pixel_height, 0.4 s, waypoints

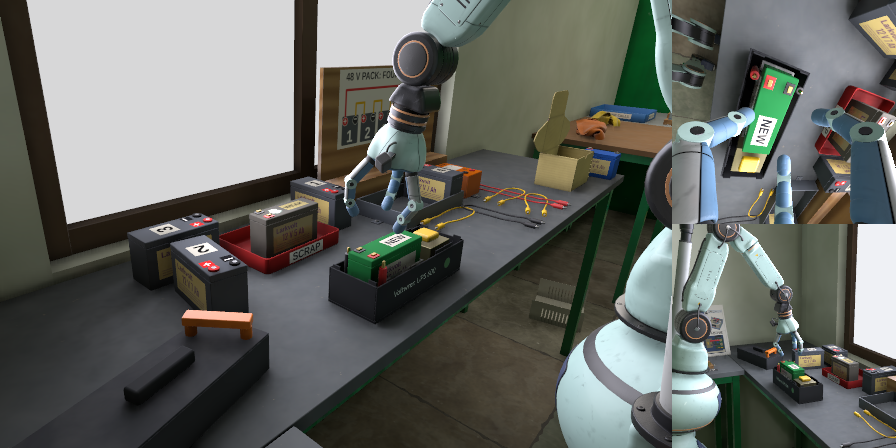R 84 275 759, -18 98 11, -61 -20 76, 73, tips 0 -46 147, 38 22 147, -38 22 147. Base. Camera 438, 1 37 93, 100 -4 0

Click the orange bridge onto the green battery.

R335218173499526524486t500505500i498499500m503499500 B500500500
